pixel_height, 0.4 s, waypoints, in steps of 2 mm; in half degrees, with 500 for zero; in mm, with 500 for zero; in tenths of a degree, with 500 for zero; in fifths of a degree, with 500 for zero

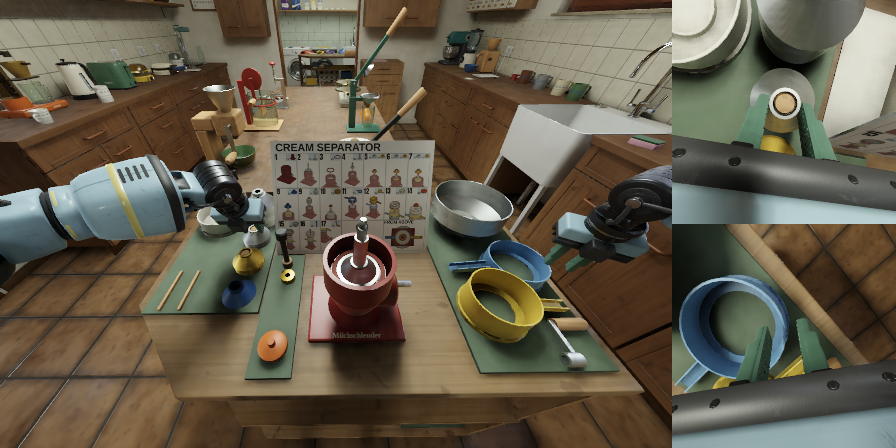R 502 398 315, 10 98 15, 86 -1 -50, 28. L -231 425 455, -1 92 39, 100 0 2, 32. Base. Head 0 42. Camera 1288, 0 67 74, 100 0 0

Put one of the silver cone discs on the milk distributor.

L251223440500500500494 B500500500
